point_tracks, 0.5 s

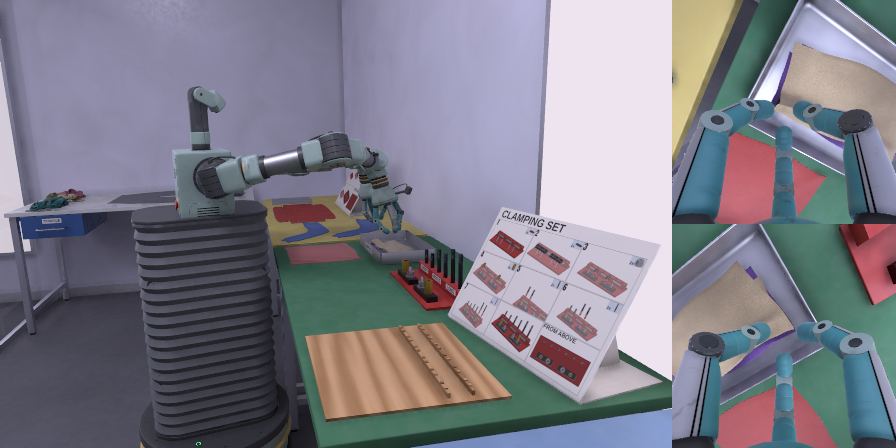R 197 16 1705, 28 95 10, -77 29 -57, 30, tips 0 -24 147, 20 11 147, -20 12 147. L 155 -28 1922, 23 90 37, 93 -9 -36, 22, tips 0 19 146, 17 -10 147, -16 -9 147. Base. Camera 486, -3 -98 -20
0: (382.5, 194.1, 1.693)
1: (397.2, 225.4, 1.719)
2: (387.0, 229.7, 1.691)
3: (0.000, -0.024, 0.147)
4: (0.020, 0.011, 0.147)
5: (-0.020, 0.012, 0.147)
10: (368.4, 187.2, 1.877)
11: (380.0, 215.3, 1.914)
12: (369.7, 216.4, 1.929)
13: (0.000, 0.019, 0.146)
14: (0.017, -0.010, 0.147)
15: (-0.016, -0.009, 0.147)
base: (0.000, 0.000, 0.000)

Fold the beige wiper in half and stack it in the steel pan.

0: (389.3, 196.0, 1.698)
1: (403.8, 227.7, 1.724)
2: (387.2, 232.1, 1.704)
3: (0.000, -0.031, 0.147)
4: (0.026, 0.015, 0.147)
5: (-0.027, 0.016, 0.147)
14: (0.017, -0.011, 0.147)
